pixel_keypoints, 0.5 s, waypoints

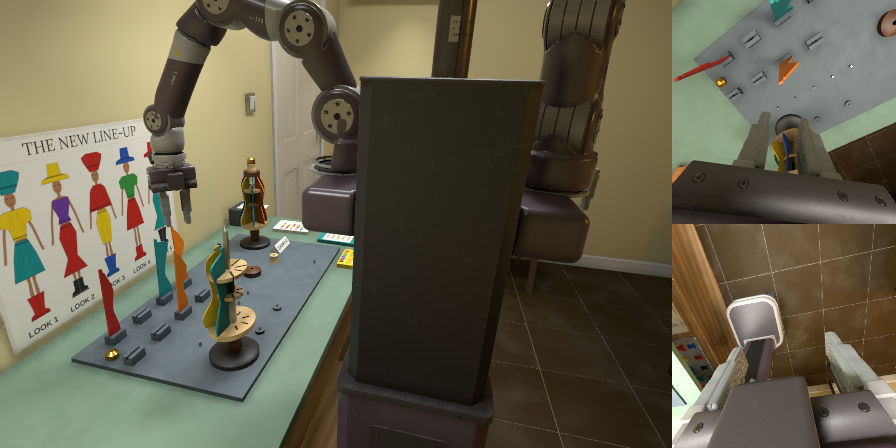R 526 -53 949, -3 94 35, 96 12 -24, 94. L -365 -11 931, 0 94 33, 85 -17 51, 32. Base. Camera 621, 2 -94 -35

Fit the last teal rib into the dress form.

R733389500 L318424595334494577314493607 B500500500
